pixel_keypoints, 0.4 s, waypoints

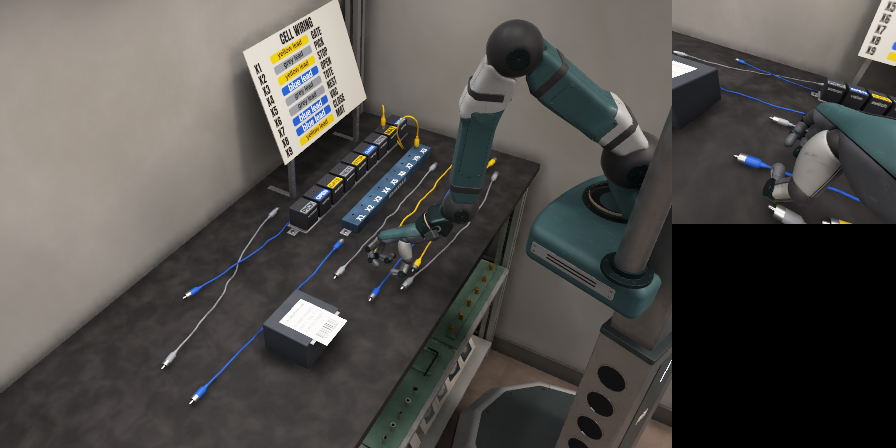R 108 111 1421, -28 92 27, -80 -38 47, 17, tips 17 25 107, 17 69 108, 6 43 74. Base. Camera 1027, 0 -77 -63

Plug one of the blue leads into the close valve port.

R551531501546609499530598500t501500499i500500500m500500500 B500500500
